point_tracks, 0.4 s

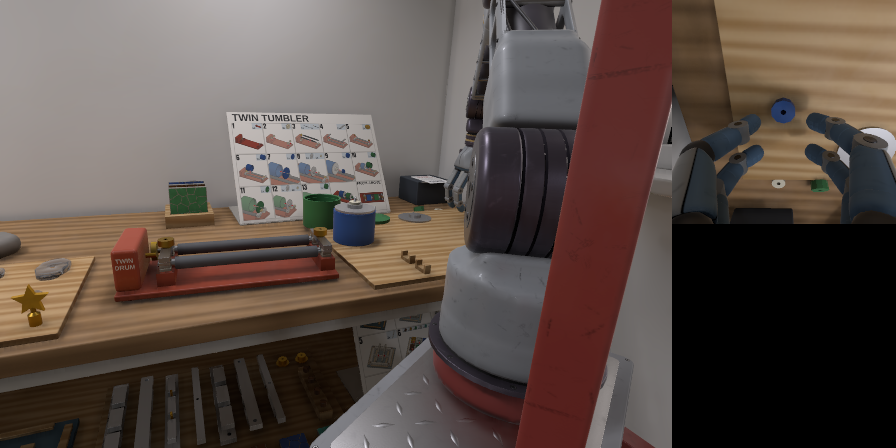R 341 -53 1048, -6 94 34, -91 9 -39, 46, tips 18 -31 147, 18 31 146, -18 30 146, -18 -31 146. Base. Camera 290, 3 -96 -28
0: (473.7, 156.9, 1.007)
1: (475.6, 201.8, 1.061)
2: (455.7, 203.5, 1.035)
3: (0.018, -0.031, 0.147)
4: (0.018, 0.031, 0.146)
5: (-0.018, 0.030, 0.146)
6: (-0.018, -0.031, 0.146)
base: (0.000, 0.000, 0.000)

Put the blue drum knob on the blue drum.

0: (473.3, 162.4, 1.010)
1: (473.6, 207.1, 1.062)
2: (457.2, 208.6, 1.041)
3: (0.018, -0.026, 0.146)
4: (0.018, 0.027, 0.146)
5: (-0.018, 0.026, 0.146)
6: (-0.018, -0.026, 0.146)
